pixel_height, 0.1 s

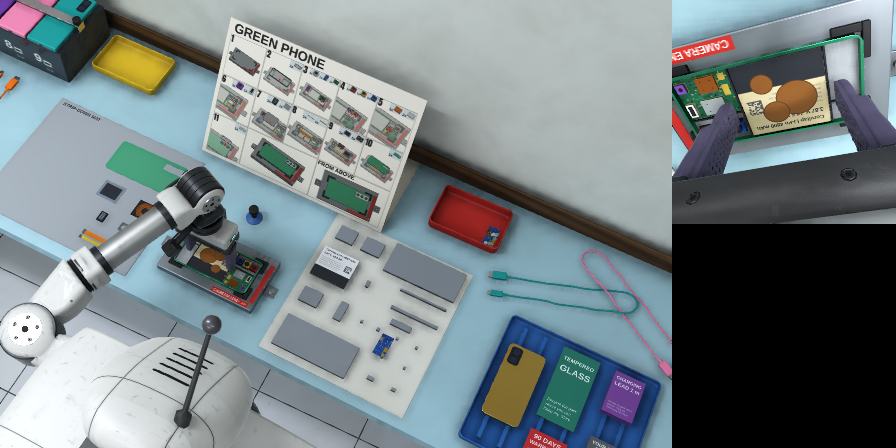R -180 1581 852, 0 100 -1, -89 0 46, 78. Base. Camera 1627, 3 86 50, 100 -4 0

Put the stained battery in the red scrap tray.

R211254040 B500500500
